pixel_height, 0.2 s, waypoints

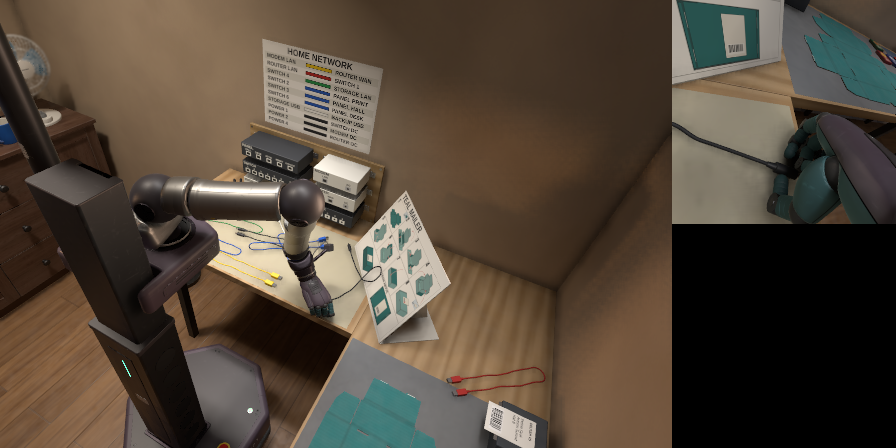R 48 1001 754, 11 99 8, 55 0 -83, 11, tips 17 29 106, 18 65 108, 6 43 74, -10 41 66, -22 40 59. Base. Camera 997, 6 64 76, 100 -9 0

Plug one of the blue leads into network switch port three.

R323306014500500500499t500500500i500500500m500500500r500500500l500500500 B500500500
